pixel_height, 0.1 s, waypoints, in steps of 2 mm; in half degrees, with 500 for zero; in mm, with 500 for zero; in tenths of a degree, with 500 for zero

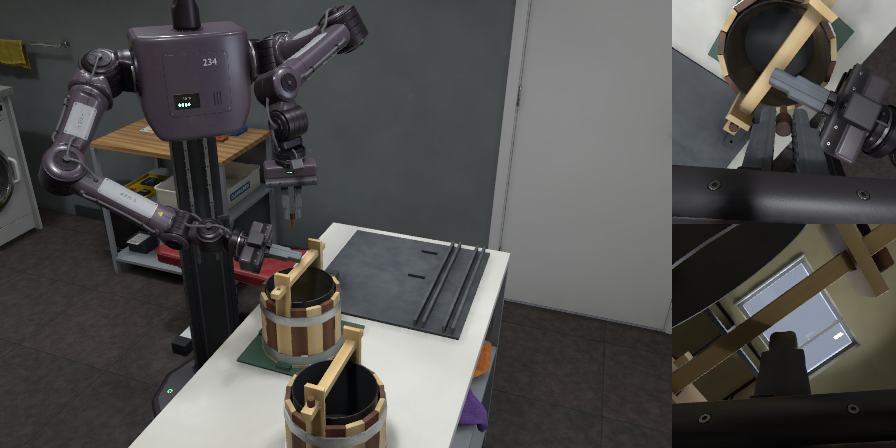R -100 713 1245, 97 17 -18, 25 -50 83, 0. L -104 598 1243, 0 100 1, -99 0 -16, 12. Base. Camera 1778, -1 45 89, 100 1 0

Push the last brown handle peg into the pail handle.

R295256533 L275245576499558500488 B500500500
